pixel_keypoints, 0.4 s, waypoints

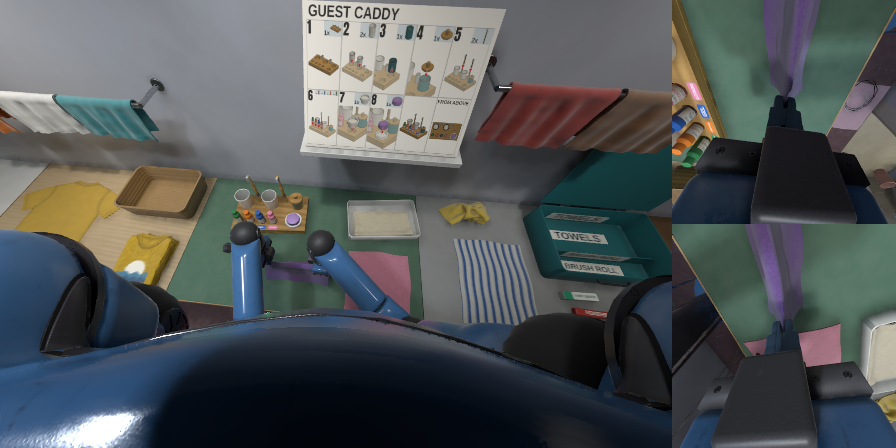R -42 157 799, -1 47 88, 15 -87 46, 5. L -250 133 813, -1 47 89, -15 87 -46, 4. Base. Camera 901, 0 -47 -88

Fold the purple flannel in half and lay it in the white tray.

R498539475498559484498553478 L430529472439549482440543475 B500500500
